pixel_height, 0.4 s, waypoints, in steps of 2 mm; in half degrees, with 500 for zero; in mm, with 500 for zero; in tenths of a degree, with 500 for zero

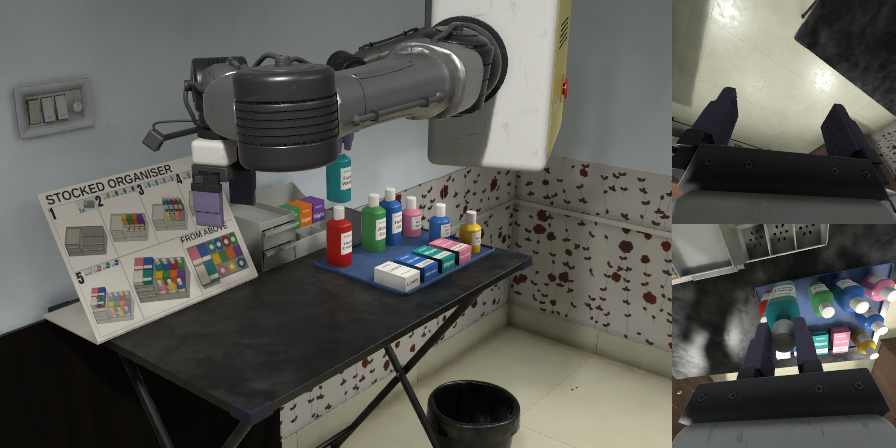R 4 445 1833, -10 99 9, 66 0 75, 24. L -157 358 1111, 0 100 0, 32 0 95, 94. Base. Camera 1467, 0 33 94, 100 1 0

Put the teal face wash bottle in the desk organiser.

R304141510500500500495 L226205554
